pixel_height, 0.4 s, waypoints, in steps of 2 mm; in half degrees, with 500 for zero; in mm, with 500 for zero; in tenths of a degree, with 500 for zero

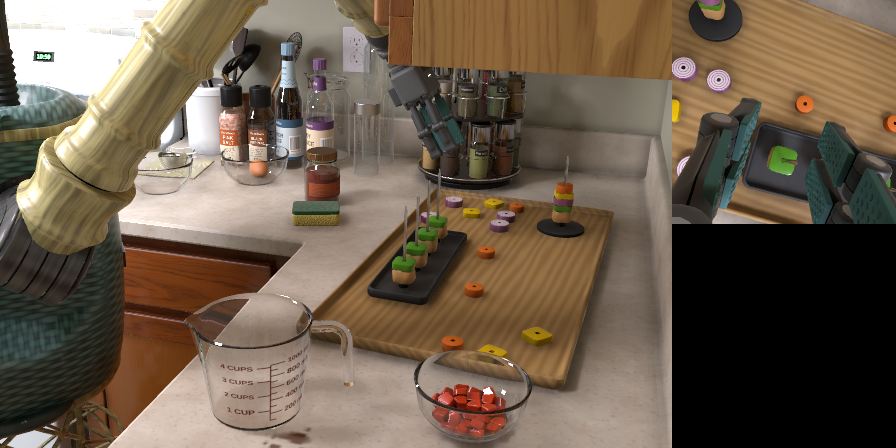R 196 373 1402, 46 87 -18, -36 0 -93, 46. Base. Camera 1490, 0 36 93, 100 0 0

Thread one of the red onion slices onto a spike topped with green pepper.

R437162525500500500500 B500500500
